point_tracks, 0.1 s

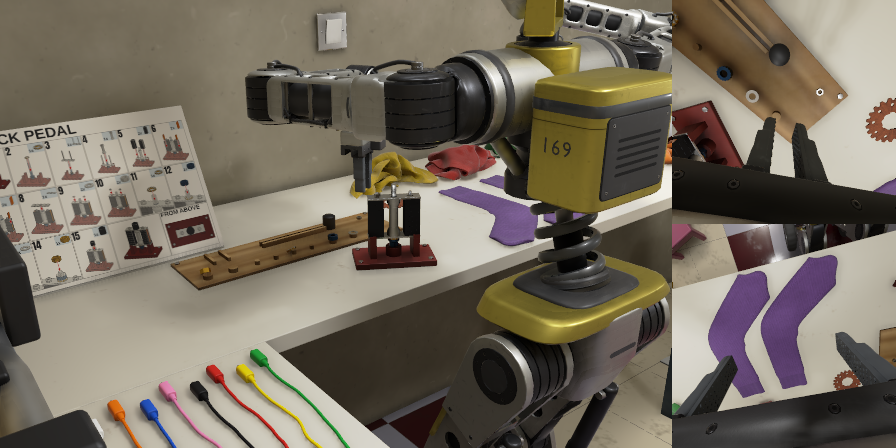R 391 -225 1389, 3 93 36, -82 22 -52, 110. L 55 -81 1404, 3 94 34, 42 -32 85, 20. Base. Camera 1347, -3 -93 -36
0: (532.7, 51.2, 1.346)
1: (549.6, 107.5, 1.423)
2: (506.1, 116.5, 1.355)
10: (361.0, 125.3, 1.362)
11: (365.8, 180.6, 1.421)
12: (358.2, 186.0, 1.387)
base: (0.000, 0.000, 0.000)

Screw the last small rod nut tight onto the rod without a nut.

0: (532.7, 51.1, 1.346)
1: (549.6, 107.5, 1.423)
2: (506.1, 116.4, 1.355)
10: (358.2, 134.7, 1.409)
11: (360.1, 187.4, 1.470)
12: (357.9, 193.4, 1.433)
